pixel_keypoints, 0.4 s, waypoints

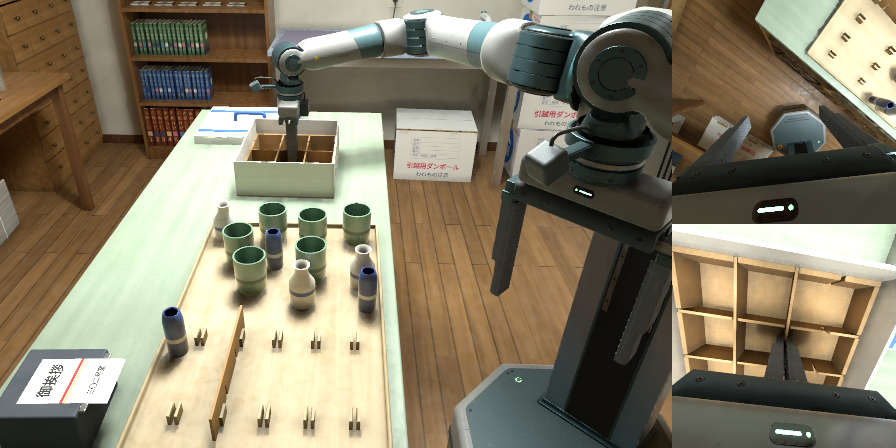R -113 -171 1419, -1 85 53, 4 -53 85, 3. L 232 92 563, 0 85 53, -68 -39 62, 128. Base. Camera 632, 0 -85 -53

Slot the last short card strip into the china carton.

R455334499456403496457396502 L749483500659583500792687500 B500500500
